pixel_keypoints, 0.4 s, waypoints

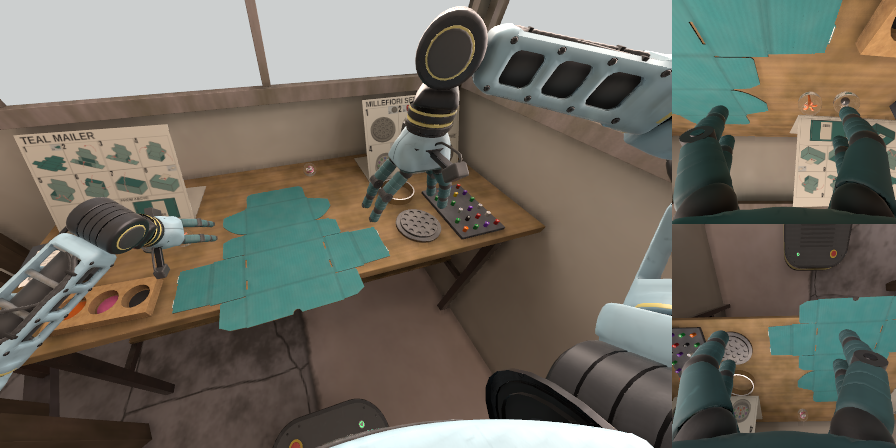R 125 -40 405, 0 69 72, -97 19 -18, 112, tips 19 -66 131, 19 66 131, -19 66 131, -19 -66 131. L -379 32 554, -18 13 98, -96 21 -20, 112, tips 19 66 131, 19 -66 131, -19 -66 131, -19 66 131. Base. Camera 1351, 0 -69 -73

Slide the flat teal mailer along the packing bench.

R566353628570421635522432649t500515500i500486500m500486500r500514500 L328516574331528565376514553t500485500i500515500m500515500r500485500 B500500500
